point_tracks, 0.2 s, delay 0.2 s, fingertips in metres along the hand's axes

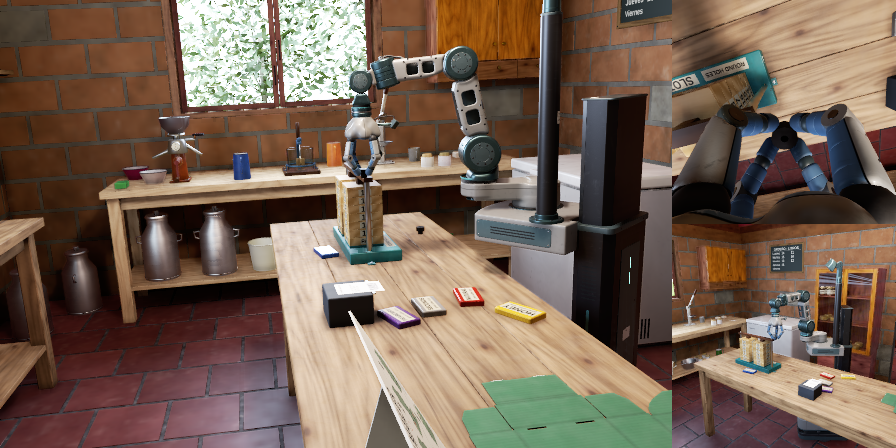R 84 -164 1844, 5 97 22, -80 17 -58, 25, tips 0 -21 156, 22 0 156, 0 22 156, -21 0 156. Base. Camera 567, -5 -97 -22
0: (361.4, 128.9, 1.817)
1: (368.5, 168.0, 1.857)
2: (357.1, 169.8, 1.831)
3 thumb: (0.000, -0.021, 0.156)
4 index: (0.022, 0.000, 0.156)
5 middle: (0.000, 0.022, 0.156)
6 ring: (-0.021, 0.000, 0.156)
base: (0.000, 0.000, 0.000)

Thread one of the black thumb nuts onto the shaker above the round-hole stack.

0: (363.3, 119.2, 1.863)
1: (369.0, 157.9, 1.895)
2: (360.3, 158.7, 1.885)
3 thumb: (0.000, -0.013, 0.152)
4 index: (0.009, 0.000, 0.149)
5 middle: (0.000, 0.008, 0.149)
6 ring: (-0.008, 0.000, 0.149)
